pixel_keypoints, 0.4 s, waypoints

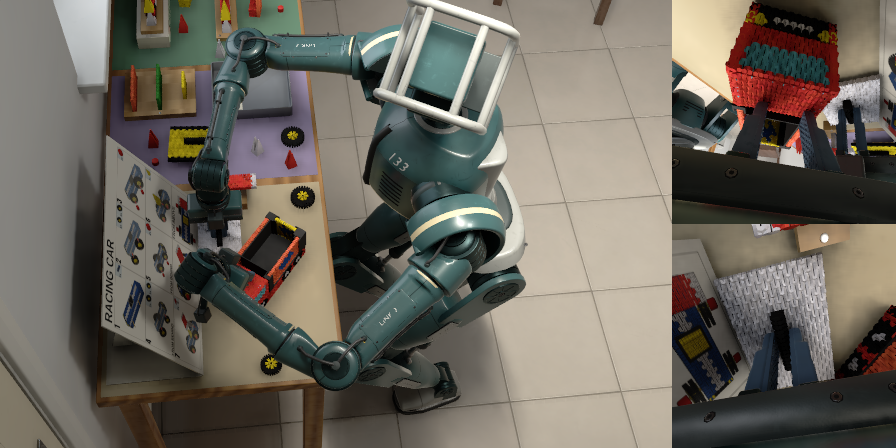R -255 15 1920, -3 53 85, 99 -8 9, 13. L -194 95 1786, 28 3 96, -85 -46 26, 34. Base. Camera 1673, 3 -53 -85

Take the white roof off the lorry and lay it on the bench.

R378463500372510500393508500 L380572503392560503417581502
